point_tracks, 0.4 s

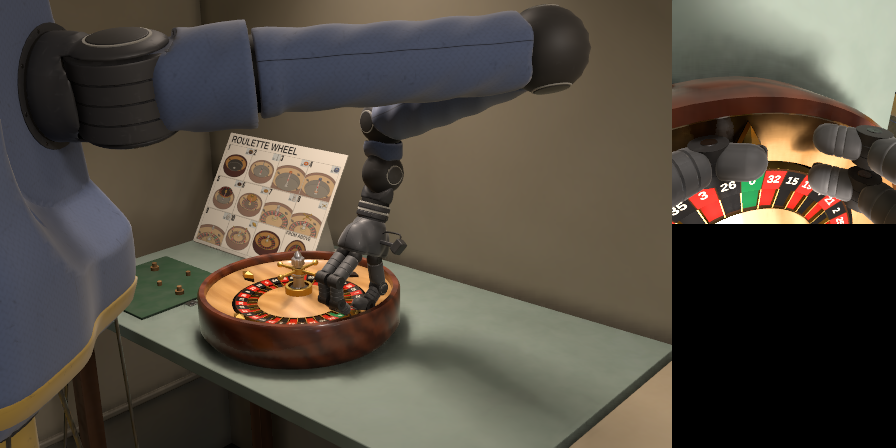R 23 162 1560, -24 97 3, -66 -14 -74, 28, tips 0 -22 151, 15 29 160, -15 28 160. Base. Camera 716, -3 -95 -31
0: (363.0, 247.8, 1.556)
1: (355.5, 311.7, 1.578)
2: (338.7, 310.1, 1.542)
3: (0.000, -0.022, 0.151)
4: (0.015, 0.029, 0.160)
5: (-0.015, 0.028, 0.160)
base: (0.000, 0.000, 0.000)

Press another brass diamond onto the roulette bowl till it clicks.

0: (359.6, 233.8, 1.548)
1: (351.1, 298.6, 1.565)
2: (336.1, 296.4, 1.529)
3: (0.000, -0.025, 0.159)
4: (0.015, 0.022, 0.160)
5: (-0.015, 0.022, 0.160)
